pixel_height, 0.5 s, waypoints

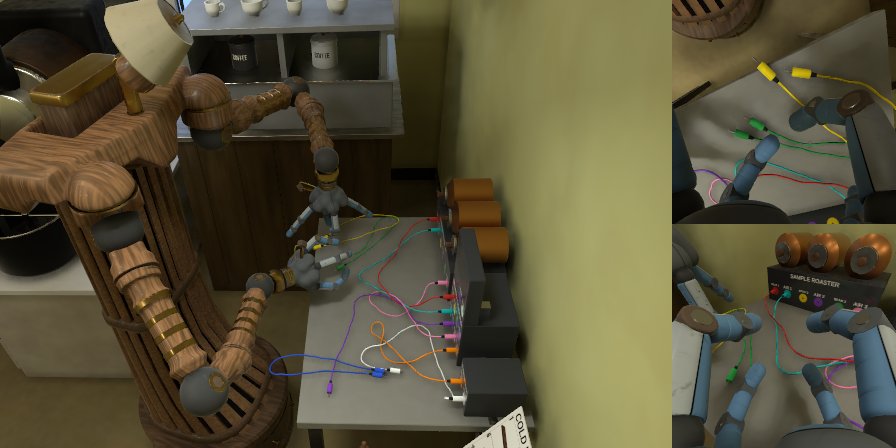R -43 1195 1269, 82 14 55, 31 70 -64, 76, tips 0 -48 179, 48 0 179, 0 48 179, -48 0 179. L -75 1235 1463, 0 100 0, -30 0 95, 23, tips 0 21 163, 146 0 157, 0 -22 163, -146 0 158. Base. Camera 1328, -3 64 77, 100 5 0

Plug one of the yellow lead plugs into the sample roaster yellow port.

R345257147497513503501i500500500m500500500r499500500 L329232072500501500501t500500500i500500500m500499500r500500500
